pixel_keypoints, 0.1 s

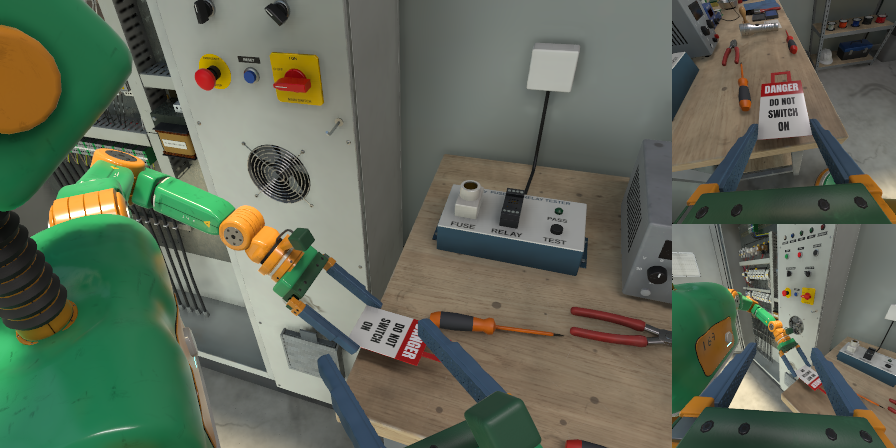R 37 105 412, -38 -41 83, 92 -26 30, 80. L 39 149 757, 78 63 6, -45 61 -65, 74. Camera 660, -10 -76 -64

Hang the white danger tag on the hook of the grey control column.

R633863500488722501597661500 L462561516519656511540590505
